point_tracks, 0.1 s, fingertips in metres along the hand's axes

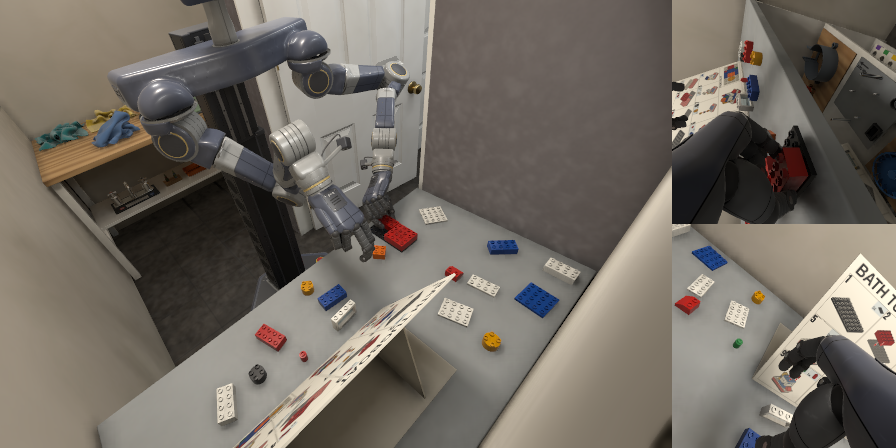R 32 42 672, 13 73 67, 66 44 -61, 72, tips 15 3 125, 24 90 125, 6 90 125, -10 40 66, -21 40 60. L 145 -8 917, 47 87 16, 74 -49 47, 13, tips 9 -29 123, 15 -68 125, 7 -45 62, -10 -43 56, -22 -42 51. Base. Camera 651, -13 -73 -67
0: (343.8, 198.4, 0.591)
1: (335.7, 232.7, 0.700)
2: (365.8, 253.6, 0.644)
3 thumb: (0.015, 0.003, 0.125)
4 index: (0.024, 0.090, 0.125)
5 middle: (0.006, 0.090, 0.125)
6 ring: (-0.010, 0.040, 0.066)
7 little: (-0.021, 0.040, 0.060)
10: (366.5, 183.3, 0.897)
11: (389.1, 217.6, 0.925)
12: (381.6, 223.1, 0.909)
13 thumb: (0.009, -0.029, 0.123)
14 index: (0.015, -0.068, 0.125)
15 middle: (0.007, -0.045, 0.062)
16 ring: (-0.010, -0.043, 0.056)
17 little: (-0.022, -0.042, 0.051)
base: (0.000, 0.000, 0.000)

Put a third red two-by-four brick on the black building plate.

0: (344.3, 199.3, 0.591)
1: (336.0, 233.3, 0.700)
2: (366.2, 254.5, 0.644)
4 index: (0.024, 0.091, 0.125)
5 middle: (0.006, 0.091, 0.125)
10: (367.2, 188.8, 0.908)
11: (388.0, 223.4, 0.934)
12: (383.4, 226.9, 0.925)
13 thumb: (0.019, -0.067, 0.106)
14 index: (0.022, -0.030, 0.108)
15 middle: (0.007, -0.044, 0.063)
16 ring: (-0.011, -0.042, 0.056)
